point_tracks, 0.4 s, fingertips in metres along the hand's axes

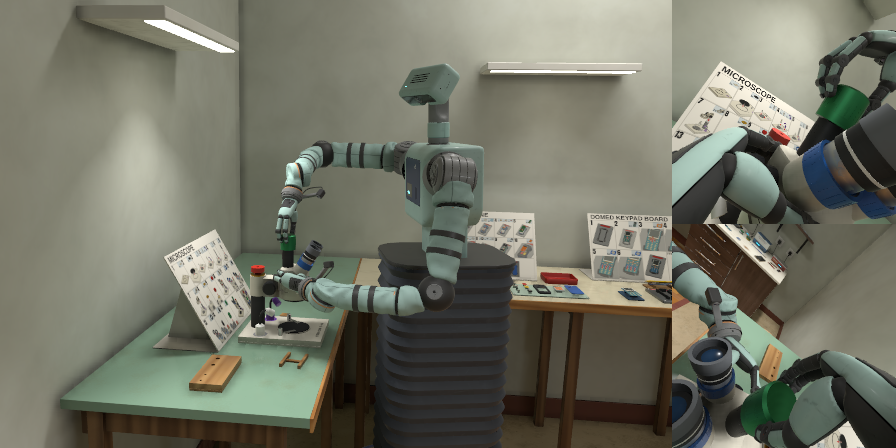R -142 41 1665, -2 98 19, -38 17 -91, 38, tips 13 13 105, 21 64 105, 5 64 105. L -125 153 1657, -1 -5 100, 99 14 2, 72, tips 12 4 105, 20 -83 106, 5 -79 107. Base. Camera 631, 2 -98 -17
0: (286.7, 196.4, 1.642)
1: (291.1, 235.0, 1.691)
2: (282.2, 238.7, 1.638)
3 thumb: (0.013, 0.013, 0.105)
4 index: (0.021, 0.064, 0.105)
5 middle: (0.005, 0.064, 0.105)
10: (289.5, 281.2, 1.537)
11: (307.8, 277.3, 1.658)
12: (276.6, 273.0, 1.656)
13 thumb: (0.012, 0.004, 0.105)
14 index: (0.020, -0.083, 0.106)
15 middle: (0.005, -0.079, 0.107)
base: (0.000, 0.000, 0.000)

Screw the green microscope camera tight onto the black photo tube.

0: (287.0, 196.5, 1.643)
1: (294.0, 236.7, 1.672)
2: (279.7, 237.3, 1.659)
3 thumb: (0.017, 0.053, 0.089)
4 index: (0.018, 0.043, 0.099)
5 middle: (0.004, 0.043, 0.097)
10: (289.5, 281.1, 1.537)
11: (305.3, 277.0, 1.658)
12: (279.2, 273.2, 1.656)
13 thumb: (0.011, -0.025, 0.106)
14 index: (0.020, -0.070, 0.108)
15 middle: (0.005, -0.059, 0.105)
